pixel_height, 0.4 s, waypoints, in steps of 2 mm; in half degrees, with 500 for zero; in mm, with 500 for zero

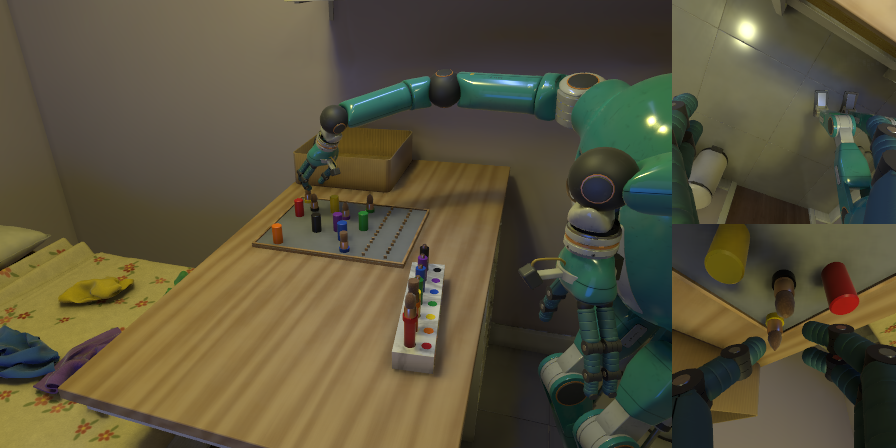R -84 533 1379, -28 86 42, -84 -1 -54, 28, tips 0 -23 145, 12 22 146, -12 22 146. L 290 456 544, 0 100 0, -8 0 100, 126, tips 0 75 145, 12 -74 147, -12 -74 147. Camera 1411, -2 44 90, 100 4 0

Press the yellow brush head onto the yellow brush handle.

R308177434506495502499t500500499i500500500m500500500 L570344478
